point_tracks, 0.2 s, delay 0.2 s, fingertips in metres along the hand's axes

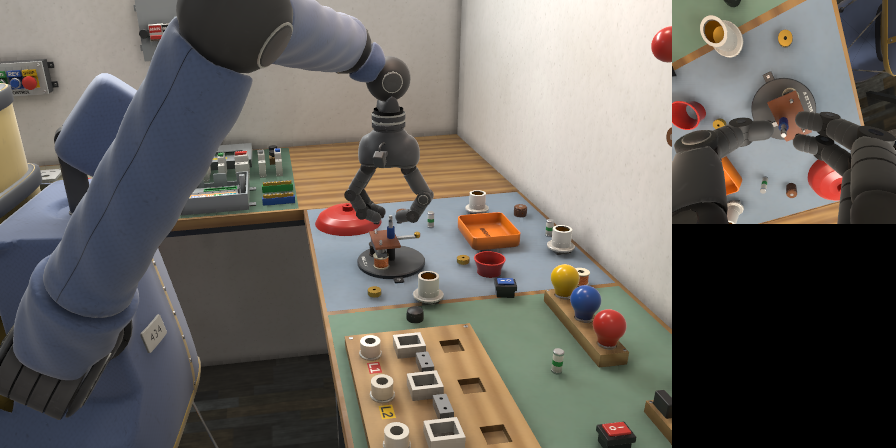R 101 -7 1191, 4 92 39, -94 -10 33, 23, tips 0 -24 159, 15 22 160, -15 22 160. Base. Camera 571, -4 -92 -40
0: (387.9, 157.8, 1.145)
1: (399.6, 220.1, 1.184)
2: (377.4, 217.9, 1.198)
3 thumb: (0.000, -0.024, 0.159)
4 index: (0.015, 0.022, 0.160)
5 middle: (-0.015, 0.022, 0.160)
base: (0.000, 0.000, 0.000)

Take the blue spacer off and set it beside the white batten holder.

0: (389.6, 161.2, 1.161)
1: (400.8, 222.7, 1.199)
2: (379.4, 219.9, 1.216)
base: (0.000, 0.000, 0.001)
